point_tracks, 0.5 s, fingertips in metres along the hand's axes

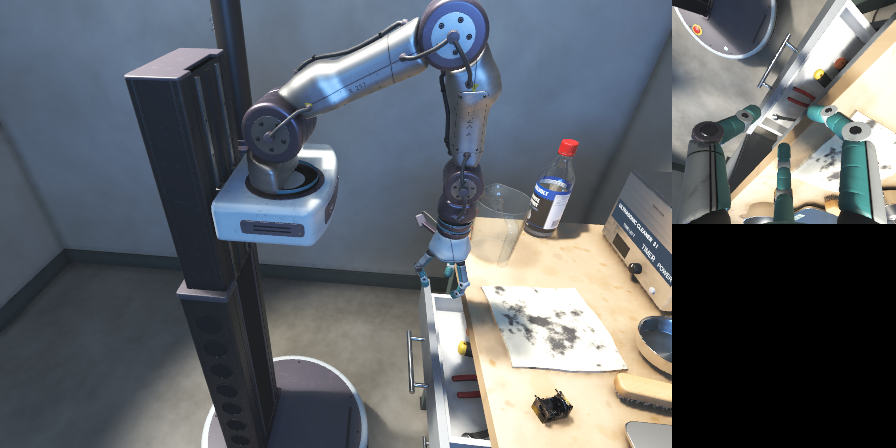R 212 115 779, 1 82 57, 100 1 -3, 52, tips 0 -33 123, 29 16 123, -28 16 123. Camera 822, 0 -82 -58
0: (451.3, 232.2, 0.710)
1: (423.6, 280.8, 0.780)
2: (460.3, 281.2, 0.778)
3 thumb: (0.000, -0.033, 0.123)
4 index: (0.029, 0.016, 0.123)
5 middle: (-0.028, 0.016, 0.123)

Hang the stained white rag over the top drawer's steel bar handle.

0: (504.7, 245.1, 0.711)
1: (471.7, 292.7, 0.780)
2: (507.7, 292.4, 0.781)
